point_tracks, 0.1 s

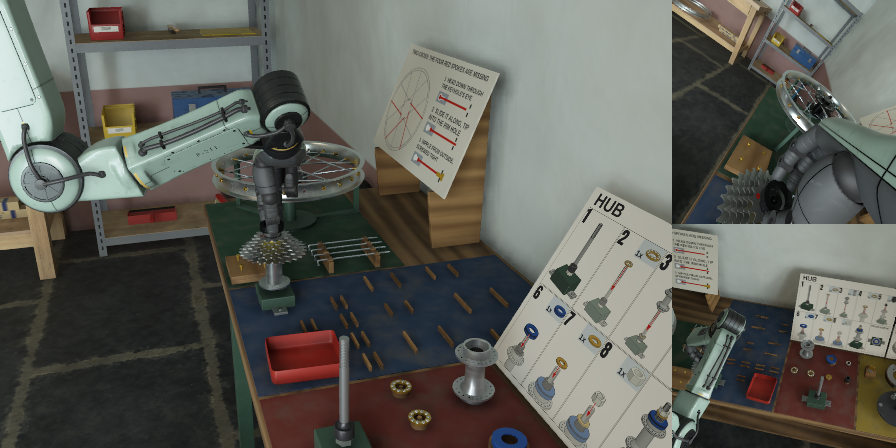R -110 -9 1149, 1 92 40, -13 -39 91, 34, tips 19 27 149, 31 80 150, 8 79 150, -13 51 67. Base. Camera 586, -1 -92 -38
0: (267.3, 150.6, 1.102)
1: (271.6, 223.9, 1.124)
2: (270.3, 211.8, 1.174)
3: (0.019, 0.027, 0.149)
4: (0.031, 0.080, 0.150)
5: (0.008, 0.079, 0.150)
6: (-0.013, 0.051, 0.067)
base: (0.000, 0.000, 0.000)

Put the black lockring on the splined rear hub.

0: (267.0, 151.8, 1.102)
1: (271.1, 223.4, 1.132)
2: (270.2, 214.6, 1.167)
3: (0.020, 0.040, 0.146)
4: (0.031, 0.074, 0.149)
5: (0.008, 0.075, 0.148)
6: (-0.013, 0.050, 0.068)
